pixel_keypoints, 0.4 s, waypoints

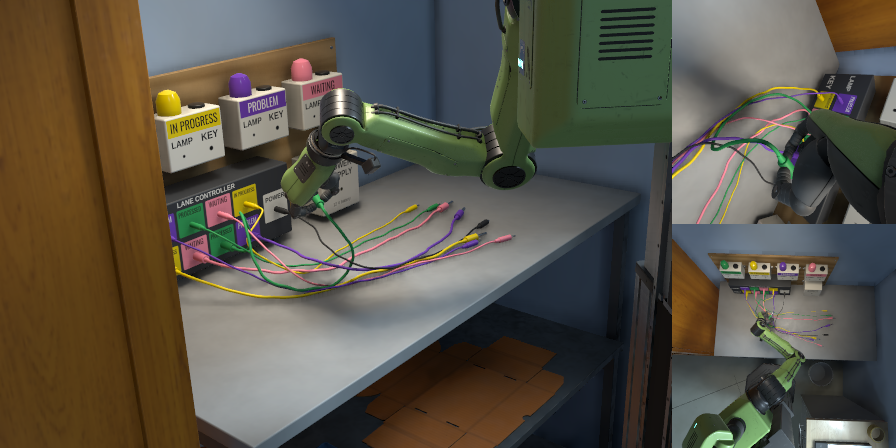R -30 -36 1444, 21 31 93, -83 55 1, 3, tips 18 34 106, 19 59 108, 7 45 62, -10 43 55. Base. Camera 1455, -6 -93 -36

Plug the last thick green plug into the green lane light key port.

R465432500487464500478472500t500505497i500493496m500500500r500500500 B500500519
